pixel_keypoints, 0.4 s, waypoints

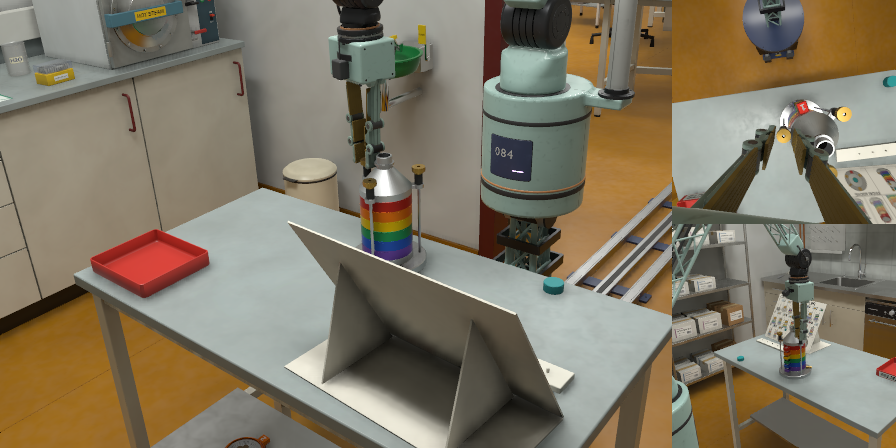R 64 -148 1497, 7 90 44, 53 34 -78, 34. Base. Camera 756, -6 -90 -44

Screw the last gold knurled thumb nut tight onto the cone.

R526310500524390495535396505 B500500500
